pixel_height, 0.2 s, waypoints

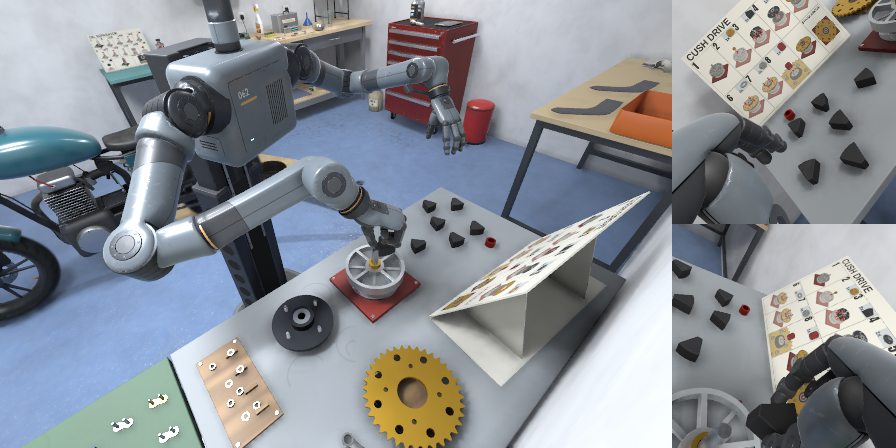R 79 487 488, 5 100 1, 100 -5 7, 12, tips 16 26 124, 25 67 125, 6 44 65, -13 42 58. L 306 483 933, 0 100 0, -37 0 93, 96, tips 17 13 122, 29 -106 123, 6 -107 125, -18 -107 121. Base. Camera 668, -4 66 75, 100 6 0

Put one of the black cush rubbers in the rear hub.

R382260141500503500488t501507499i500493499m500500500r500500500 L438142185 B500500500
